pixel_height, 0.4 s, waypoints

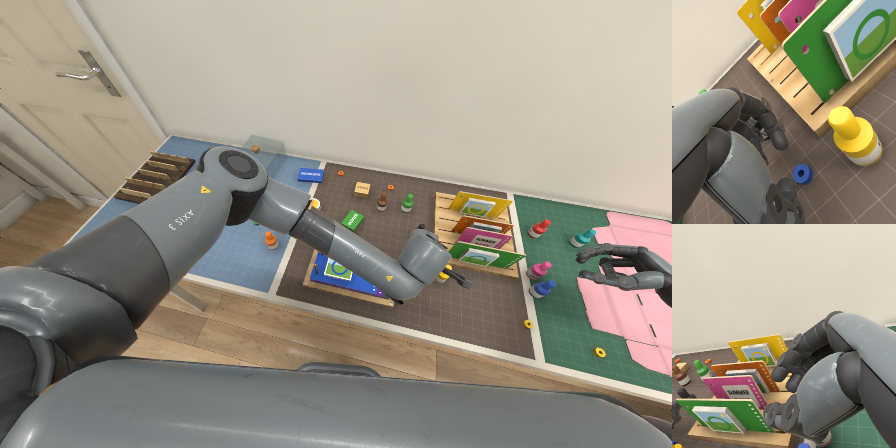R 519 481 220, -79 54 30, 30 -8 95, 21, tips 16 28 124, 25 66 124, 6 66 125, -13 40 67. L 219 610 298, 0 100 0, -41 0 -91, 15, tips 17 -25 107, 26 -68 109, 6 -44 75, -13 -40 67. Base. Head 4 56. Camera 640, 0 83 56, 100 0 0

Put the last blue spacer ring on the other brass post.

R587265159500500500501t500500500i500501500m500500500r500500500 L414264000500500500501t500500500i499500500m500500500r500500500 B500500500
